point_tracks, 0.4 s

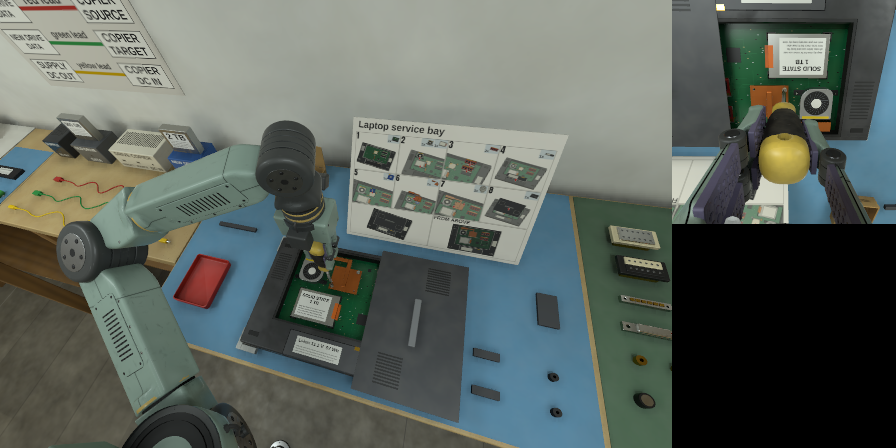R -30 55 569, 12 54 83, -95 -17 24, 31. Base. Camera 1562, -12 -54 -83
0: (306.6, 216.8, 0.469)
1: (331.9, 254.8, 0.563)
2: (306.5, 249.6, 0.575)
base: (0.000, 0.000, 0.000)

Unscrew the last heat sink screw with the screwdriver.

0: (305.5, 216.1, 0.470)
1: (320.1, 256.0, 0.565)
2: (316.8, 247.4, 0.576)
